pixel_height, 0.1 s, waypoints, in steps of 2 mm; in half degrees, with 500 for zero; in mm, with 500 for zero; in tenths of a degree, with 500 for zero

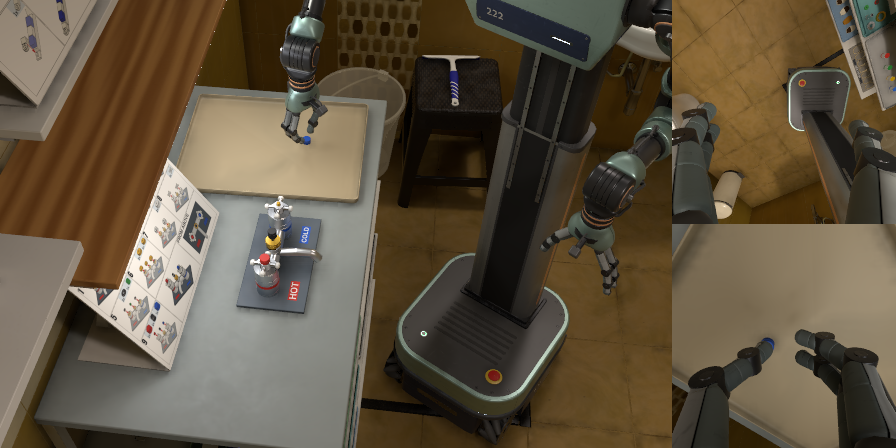R -86 1323 1421, -1 100 0, -73 0 -68, 22, tips 0 -20 146, 12 19 146, -12 19 147. L 477 1273 974, -1 100 2, -75 -2 66, 126, tips 0 75 145, 12 -74 147, -12 -74 147. Base. Camera 2244, 0 76 65, 100 1 0

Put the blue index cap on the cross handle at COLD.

R306127452500498500499t500500500i500500500m500501500 L577265485499499499500 B500500501
